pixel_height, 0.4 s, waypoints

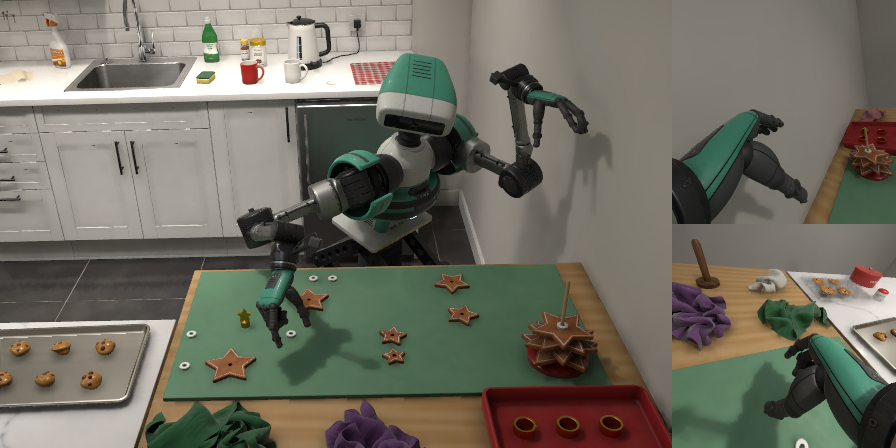R -126 995 1305, 33 91 -27, -62 -1 -78, 52, tips 15 1 124, 15 92 125, 6 43 74, -10 40 66, -22 39 60. L 516 702 1674, 9 77 -63, -64 53 56, 96, tips 15 12 123, 21 -106 124, 4 -106 125, -12 -107 122, -28 -104 102. Base. Camera 1093, -1 49 87, 100 3 0

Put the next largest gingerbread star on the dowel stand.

R226346058501521500499t500500500i500499500m500500500r500500500l500501499 L555135391t500500500 B500500500
